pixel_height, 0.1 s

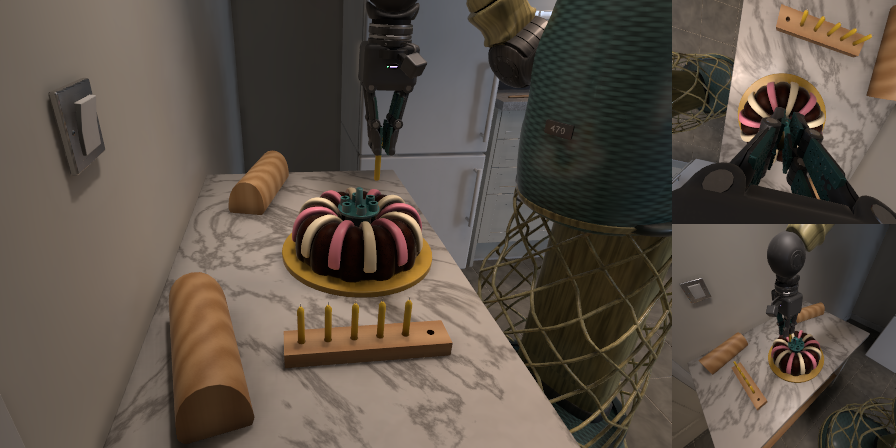R 78 207 695, -1 100 -1, -99 -1 -12, 9. Base. Camera 462, 1 46 89, 100 -2 0

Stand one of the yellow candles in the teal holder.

R367135247501500500498
